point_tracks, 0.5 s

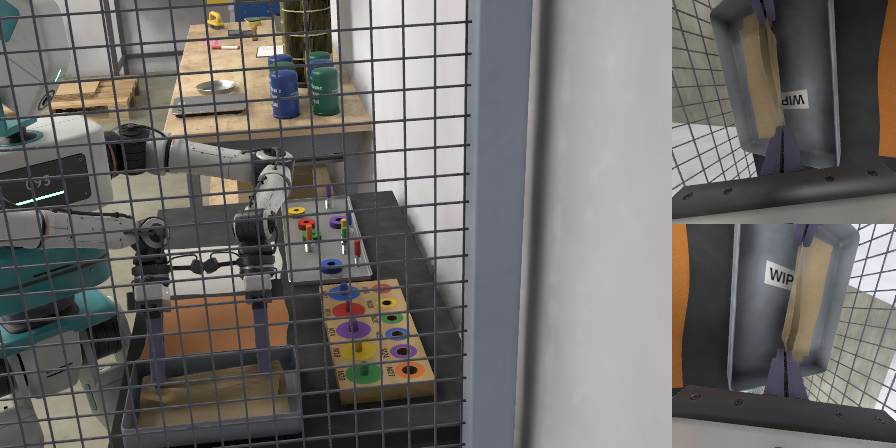R -315 276 1556, 9 99 -11, 7 -12 -99, 3. L -128 260 1571, 9 99 -11, -7 12 99, 2. Base. Camera 1756, -5 -92 -40
0: (153.2, 310.4, 1.570)
1: (158.6, 377.6, 1.567)
2: (157.0, 378.2, 1.545)
10: (258.4, 300.8, 1.584)
11: (263.9, 367.2, 1.582)
12: (263.7, 367.8, 1.560)
base: (0.000, 0.000, 0.000)

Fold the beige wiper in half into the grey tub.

0: (155.1, 312.8, 1.595)
1: (160.4, 378.9, 1.594)
2: (158.6, 379.7, 1.569)
10: (259.0, 303.3, 1.610)
11: (264.4, 368.7, 1.607)
12: (264.3, 369.2, 1.587)
